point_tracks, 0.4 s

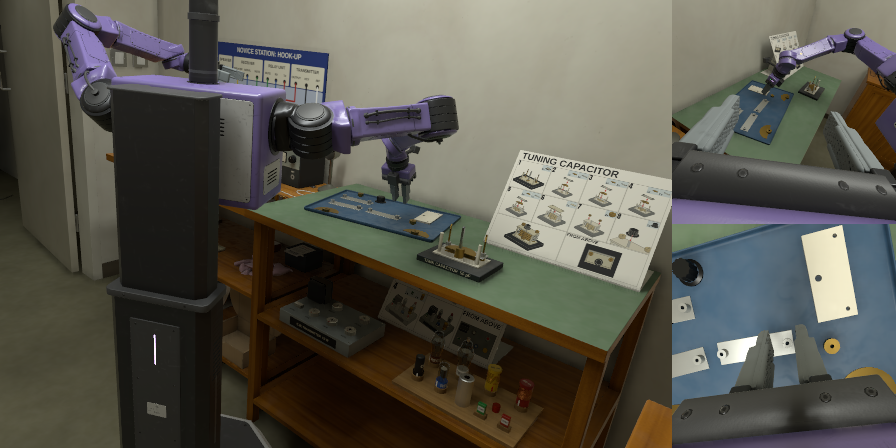R 207 -85 1649, 15 76 63, 84 24 -49, 27. L -319 -457 1602, 93 33 -14, -24 30 -92, 94. Base. Camera 511, 9 -94 -32
0: (397.1, 164.9, 1.573)
1: (393.3, 194.6, 1.660)
2: (406.5, 197.8, 1.638)
10: (197.3, 64.1, 1.618)
11: (223.9, 76.0, 1.549)
12: (239.7, 74.8, 1.654)
base: (0.000, 0.000, 0.000)

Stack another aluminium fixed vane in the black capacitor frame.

0: (396.7, 167.0, 1.575)
1: (392.8, 196.4, 1.662)
2: (406.0, 199.6, 1.640)
10: (197.4, 64.0, 1.617)
11: (224.0, 76.0, 1.548)
12: (239.7, 74.7, 1.653)
